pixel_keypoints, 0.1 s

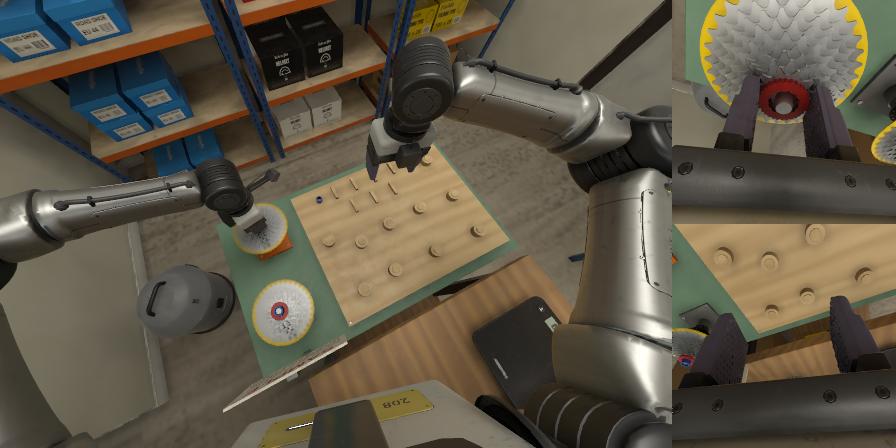R 109 -118 449, 0 36 93, 97 -21 8, 69. L -210 -9 573, 0 36 93, 62 73 -28, 39. Base. Camera 688, 0 -36 -93

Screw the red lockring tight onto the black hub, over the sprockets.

R571339500 L398461498425509495410478502
